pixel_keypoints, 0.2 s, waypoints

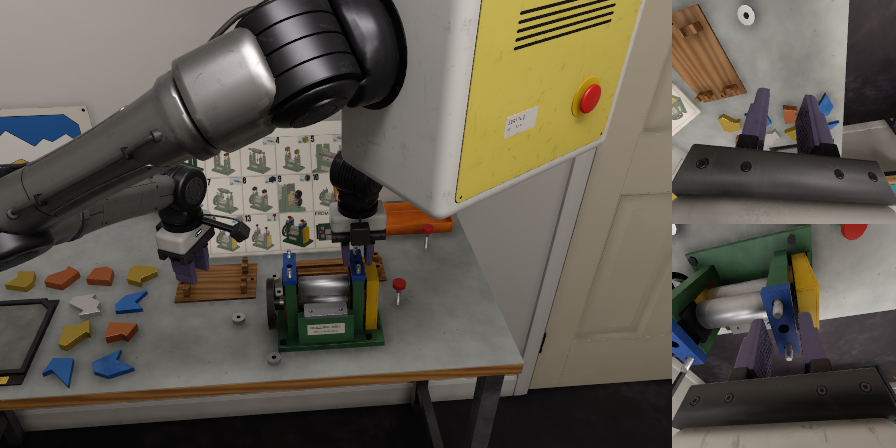R 38 57 1056, 1 82 58, 100 -5 7, 30. L -255 80 1024, 1 82 58, -35 54 -76, 30. Base. Camera 830, -1 -82 -57

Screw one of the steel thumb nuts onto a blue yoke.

R526436499511521499538519499 L361495530366591523376559532 B500500500
